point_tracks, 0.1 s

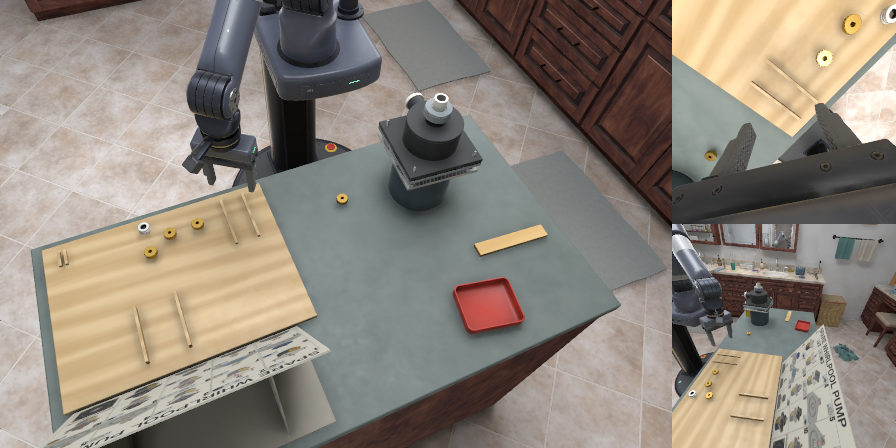R -208 -85 992, -4 56 83, -98 -17 7, 72. Base. Camera 1782, 3 -55 -83
0: (221.8, 138.6, 0.892)
1: (253.1, 184.4, 0.988)
2: (208.5, 176.6, 0.995)
base: (0.000, 0.000, 0.000)

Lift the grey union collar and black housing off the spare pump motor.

0: (249.0, 120.8, 0.872)
1: (279.3, 165.9, 0.973)
2: (232.3, 163.9, 0.972)
